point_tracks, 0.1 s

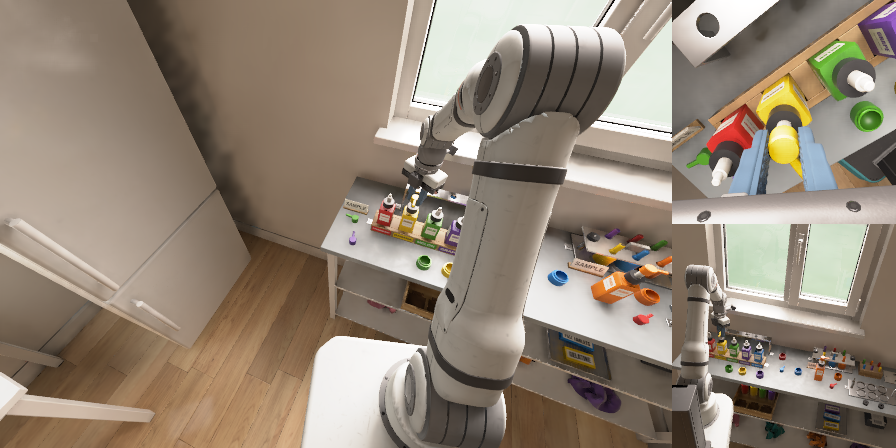R 238 -76 799, 0 62 78, 62 62 -48, 23. Base. Camera 750, 0 -62 -79
0: (425.2, 166.4, 0.705)
1: (409.0, 193.8, 0.809)
2: (419.9, 202.0, 0.788)
base: (0.000, 0.000, 0.000)

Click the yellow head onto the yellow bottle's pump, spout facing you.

0: (424.8, 167.3, 0.707)
1: (411.6, 196.6, 0.806)
2: (416.6, 200.4, 0.797)
